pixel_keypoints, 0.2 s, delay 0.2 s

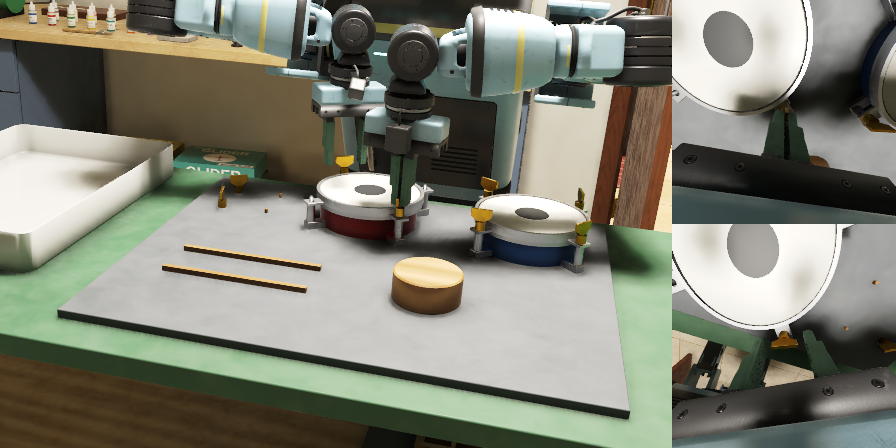R 15 -112 1360, -6 93 37, -94 7 -33, 47. L 95 -40 1192, -5 93 37, 91 19 -36, 3. Base. Camera 489, 5 -93 -37

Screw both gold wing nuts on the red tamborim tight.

R513292500512393507504404492 L570338500566461497561455504 B500500500
